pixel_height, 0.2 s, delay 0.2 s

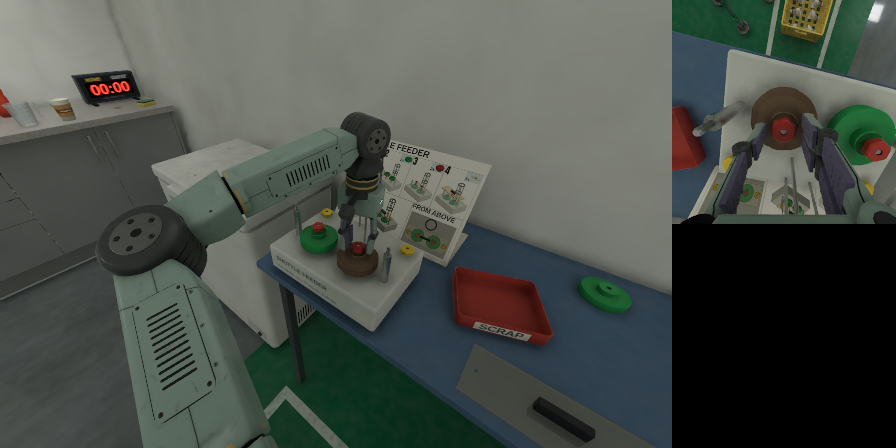R 52 402 473, 1 100 0, -90 1 44, 44. Base. Camera 513, 0 59 80, 100 0 0

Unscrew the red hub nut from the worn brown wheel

R358243107500487500477 B500500500
